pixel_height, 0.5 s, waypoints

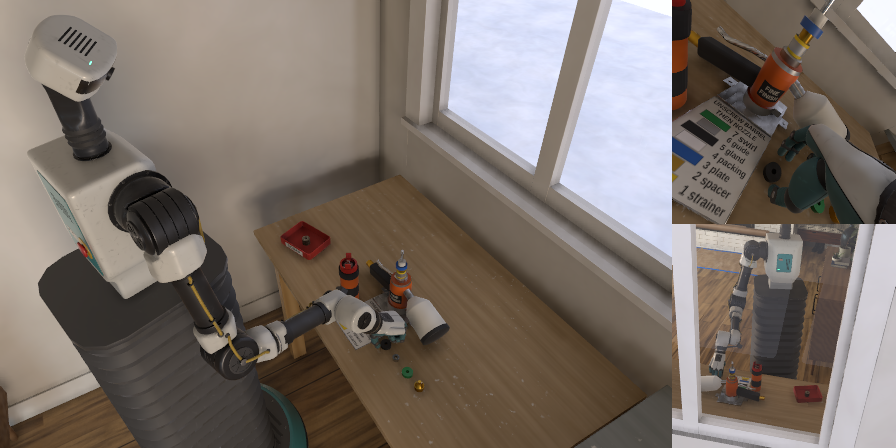R 77 1181 849, 0 100 0, 87 0 50, 42, tips 15 18 124, 24 75 125, 6 76 125, -10 40 66, -22 39 60. Base. Camera 1213, -3 66 75, 100 5 0

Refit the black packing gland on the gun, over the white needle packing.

R385342013500501501499t500500500i500500500r500500500l500500500 B500500500
